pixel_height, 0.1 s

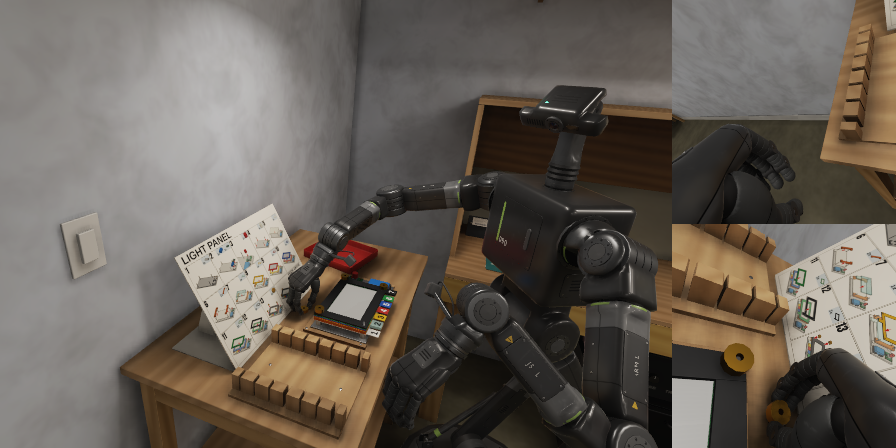R -53 641 927, 0 100 0, -79 0 -62, 17, tips 15 32 124, 24 65 125, 6 63 125, -9 41 58, -21 40 52. L 153 532 490, 0 100 0, 93 0 37, 18, tips 15 -30 125, 21 -63 125, 4 -64 126, -13 -64 121, -27 -65 109. Base. Camera 656, 2 37 93, 100 -6 0

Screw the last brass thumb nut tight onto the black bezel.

R306295057500493500485t502516495i499490497m500491496r499501499l500500500 L405405124500500500501t500500500m500501500l500500500 B500500500
